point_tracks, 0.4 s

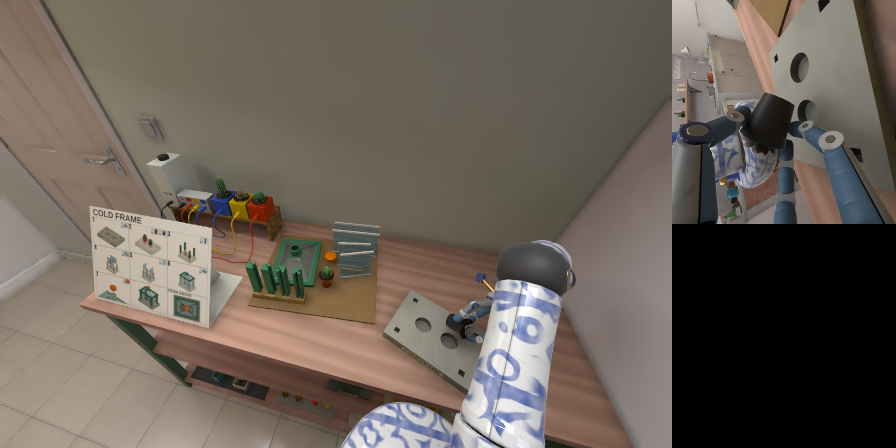R 347 278 655, -81 57 14, 58 73 36, 39, tips 0 -50 149, 11 8 149, -15 12 149. Base. Camera 723, 0 -77 -64
0: (507.2, 303.9, 0.638)
1: (461.8, 321.3, 0.644)
2: (470.5, 334.2, 0.665)
3: (0.000, -0.050, 0.149)
4: (0.011, 0.008, 0.149)
5: (-0.015, 0.012, 0.149)
base: (0.000, 0.000, 0.000)

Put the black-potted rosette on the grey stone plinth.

0: (506.2, 306.6, 0.634)
1: (460.3, 323.9, 0.650)
2: (469.6, 337.1, 0.653)
3: (0.000, -0.040, 0.148)
4: (0.010, 0.003, 0.148)
5: (-0.012, 0.006, 0.147)
